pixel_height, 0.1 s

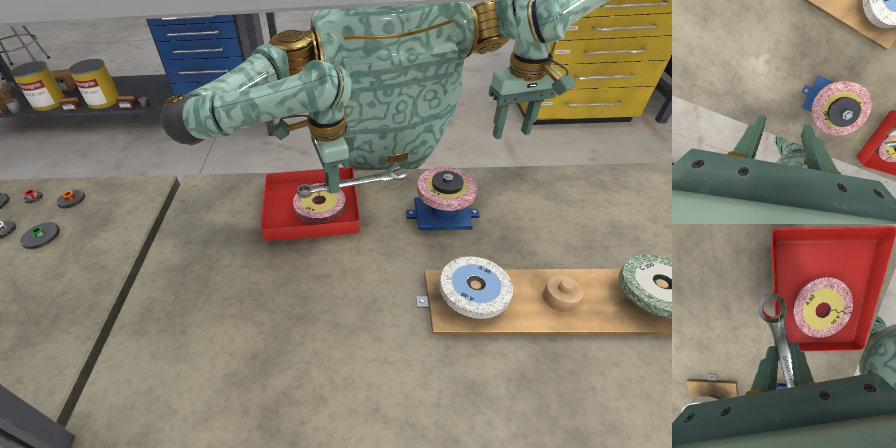R -41 536 656, 0 100 1, -26 -1 96, 18. L 328 479 727, 1 100 -1, -99 0 -16, 50. Base. Camera 678, -4 71 71, 100 6 0

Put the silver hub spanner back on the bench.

R316190139499482499482 L511129198500500500500 B500500500
